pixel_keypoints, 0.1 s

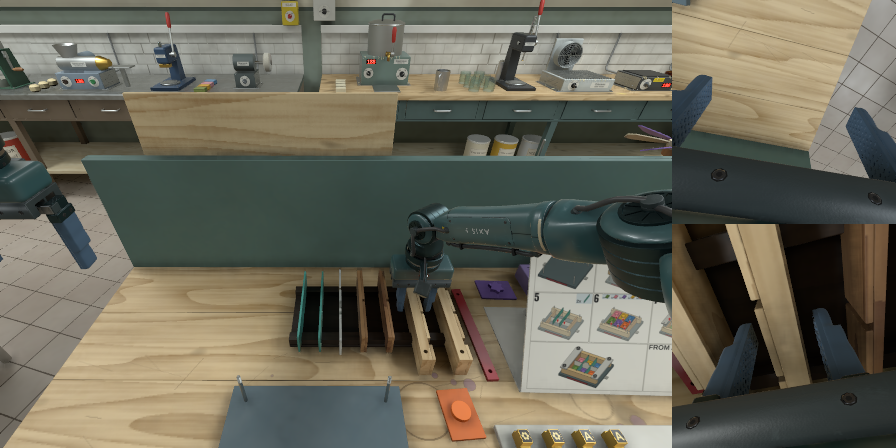R 164 169 690, 0 82 58, -100 0 0, 46. L -372 41 405, 0 80 59, -100 0 0, 110. Base. Head 0 36. Camera 586, 0 -81 -59

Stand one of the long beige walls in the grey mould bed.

R585555499583619499569619499
